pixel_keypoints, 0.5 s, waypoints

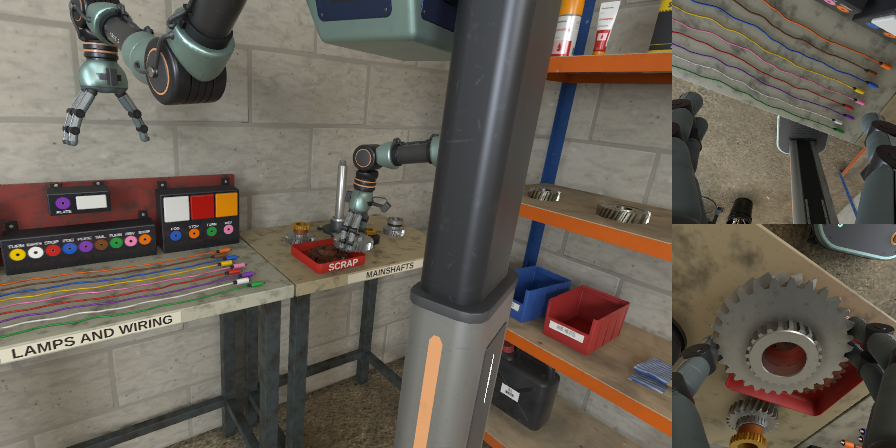R 51 44 1151, -16 93 32, -39 24 -89, 101, tips 0 -61 146, 12 57 147, -12 58 147. L -470 -182 850, -6 95 30, 60 -20 77, 126, tips 0 75 145, 12 -74 147, -12 -74 147. Base. Camera 449, 6 -95 -30

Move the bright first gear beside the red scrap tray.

R502458501499511496489527504t500530500i500477500m500478500 L268276499308366499236370499 B500500500
